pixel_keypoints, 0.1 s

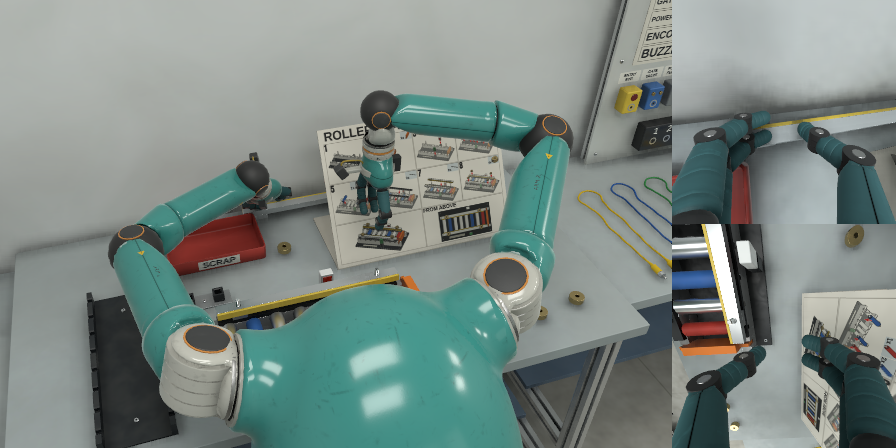R 76 -18 1364, -1 78 62, -31 -60 74, 39, tips 0 -29 145, 12 28 146, -12 27 146. L -160 -58 1613, 4 14 99, 99 -17 -2, 29, tips 0 24 145, 12 -23 147, -12 -21 146. Base. Camera 1003, 0 -78 -62

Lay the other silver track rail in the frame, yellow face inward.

R540410500542499498531471502t500500500i500500500m500500500 L412451496430462498406469496t500500500i500499500m500493502 B500500500
